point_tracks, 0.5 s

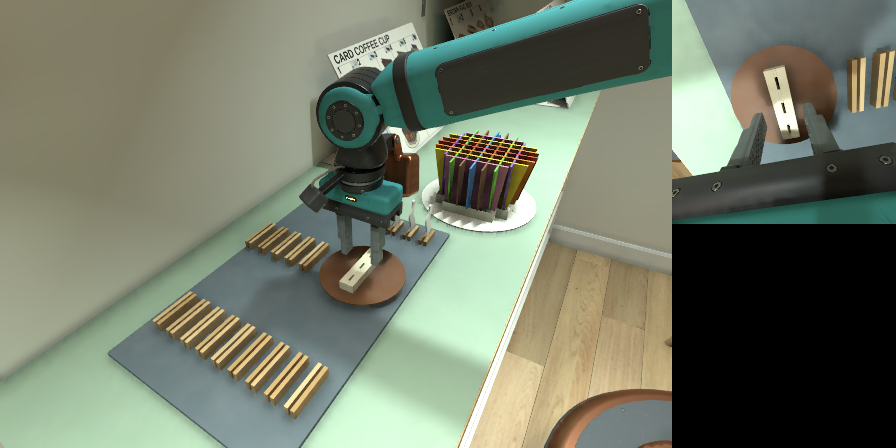R 39 41 623, 5 82 57, -83 -28 48, 42. Camera 462, -5 -82 -57
0: (358.9, 181.2, 0.554)
1: (378.1, 255.6, 0.608)
2: (343.4, 243.1, 0.638)

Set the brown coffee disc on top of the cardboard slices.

0: (359.7, 201.3, 0.573)
1: (378.3, 271.9, 0.626)
2: (344.6, 259.0, 0.656)
